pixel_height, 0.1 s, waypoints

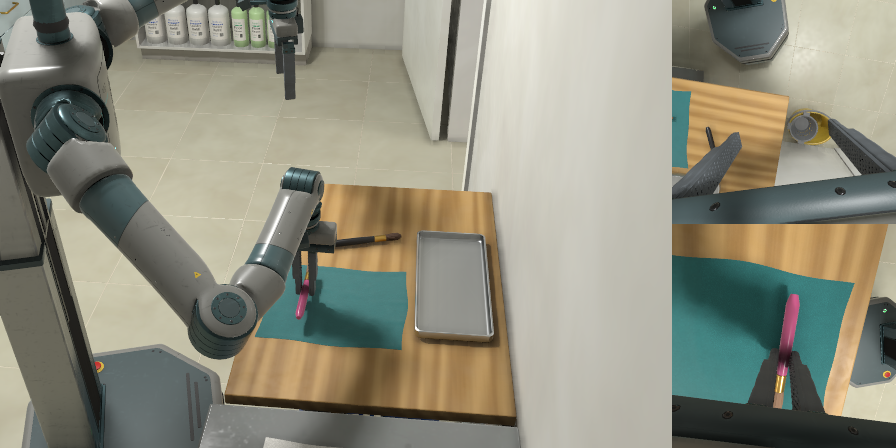R -67 1089 1218, 0 100 0, -99 0 13, 17. L -123 828 1667, 0 100 0, -21 0 98, 128. Camera 1128, 0 60 80, 100 0 0

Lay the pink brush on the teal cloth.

R304288036500500500483 L284080300
